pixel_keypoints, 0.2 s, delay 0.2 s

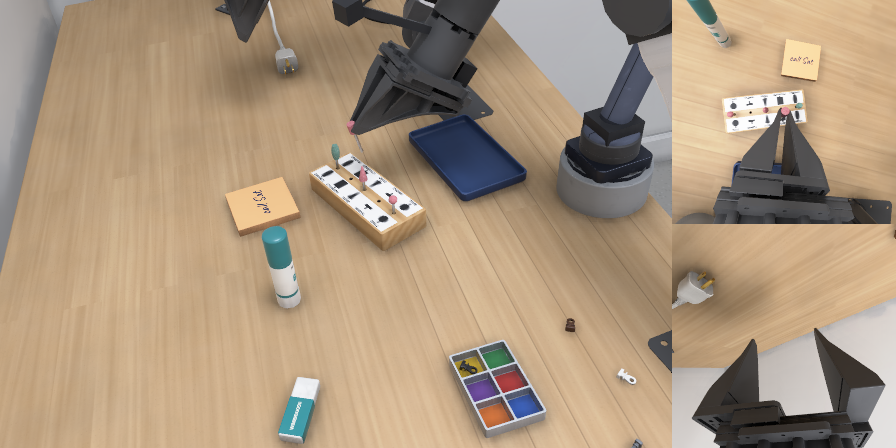R -116 -275 950, -49 70 53, -9 56 -82, 75. L 25 -115 785, -46 78 43, -30 -59 75, 9. Camera 540, -11 -74 -66

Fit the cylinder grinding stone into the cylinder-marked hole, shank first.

R454111500 L586249533515367510520380518
